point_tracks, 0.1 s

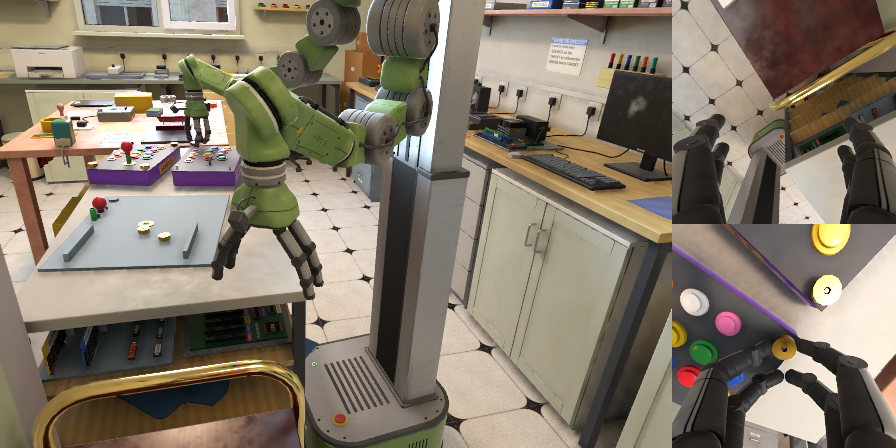R -499 -301 1657, -3 91 41, -66 -32 67, 25, tips 18 -20 147, 18 21 147, -18 8 143, -18 -8 143. L -103 77 685, -3 91 41, -95 -15 27, 126, tips 18 74 147, 18 -74 147, -18 -74 147, -18 74 147. Base. Camera 494, 3 -91 -41
0: (194.7, 107.0, 1.608)
1: (200.7, 141.7, 1.642)
2: (195.1, 139.3, 1.673)
3: (0.018, -0.020, 0.147)
4: (0.018, 0.021, 0.147)
5: (-0.018, 0.008, 0.143)
6: (-0.018, -0.008, 0.143)
10: (263.9, 200.2, 0.636)
11: (223.4, 265.7, 0.705)
12: (311.9, 283.6, 0.666)
13: (0.018, 0.074, 0.147)
14: (0.018, -0.074, 0.147)
15: (-0.018, -0.074, 0.147)
16: (-0.018, 0.074, 0.147)
base: (0.000, 0.000, 0.000)

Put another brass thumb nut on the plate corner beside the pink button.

0: (194.8, 107.0, 1.608)
1: (201.6, 142.1, 1.639)
2: (194.4, 139.0, 1.676)
3: (0.019, -0.027, 0.147)
4: (0.018, 0.027, 0.147)
5: (-0.018, 0.021, 0.146)
6: (-0.018, -0.021, 0.146)
10: (264.0, 200.2, 0.636)
11: (223.5, 265.7, 0.705)
12: (312.0, 283.7, 0.666)
